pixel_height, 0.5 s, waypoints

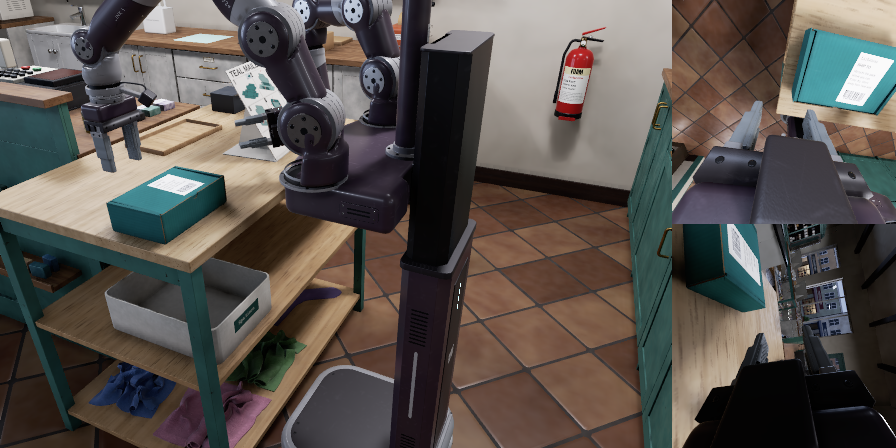R -251 452 1308, -97 12 -23, -13 -99 3, 50. L -436 391 976, 1 100 1, 42 -1 91, 60. Base. Camera 602, 0 49 87, 100 0 0

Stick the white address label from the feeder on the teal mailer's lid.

done
